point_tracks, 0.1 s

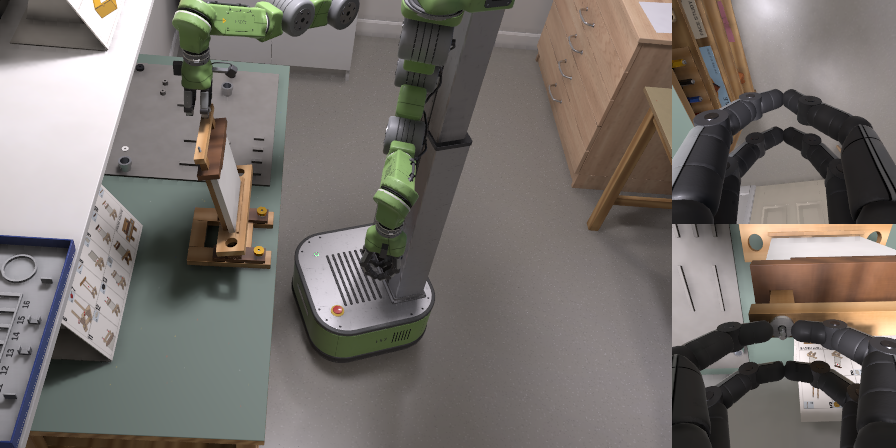R -326 -271 1756, -10 66 74, 1 75 -66, 13, tips 19 -15 132, 18 13 131, -18 7 130, -18 -7 130. L 102 107 1739, -10 65 76, 98 20 -4, 0, tips 19 5 146, 18 -8 146, -18 -7 146, -18 6 146. Base. Camera 1579, 10 -65 -76
0: (196.1, 68.1, 1.667)
1: (199.1, 104.9, 1.767)
2: (197.6, 113.7, 1.745)
3: (0.019, -0.015, 0.132)
4: (0.018, 0.013, 0.131)
5: (-0.018, 0.007, 0.130)
6: (-0.018, -0.007, 0.130)
10: (385.6, 236.0, 1.648)
11: (382.2, 269.0, 1.739)
12: (373.9, 267.3, 1.740)
13: (0.019, 0.005, 0.146)
14: (0.018, -0.008, 0.146)
15: (-0.018, -0.007, 0.146)
16: (-0.018, 0.006, 0.146)
base: (0.000, 0.000, 0.000)

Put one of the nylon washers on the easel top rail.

0: (196.1, 68.1, 1.667)
1: (199.1, 104.4, 1.768)
2: (197.5, 114.2, 1.744)
3: (0.019, -0.018, 0.131)
4: (0.018, 0.016, 0.131)
5: (-0.018, 0.009, 0.130)
6: (-0.018, -0.009, 0.130)
10: (385.5, 236.0, 1.648)
11: (382.2, 269.1, 1.739)
12: (373.9, 267.4, 1.740)
13: (0.019, 0.003, 0.144)
14: (0.018, -0.004, 0.144)
15: (-0.018, -0.004, 0.144)
16: (-0.018, 0.003, 0.144)
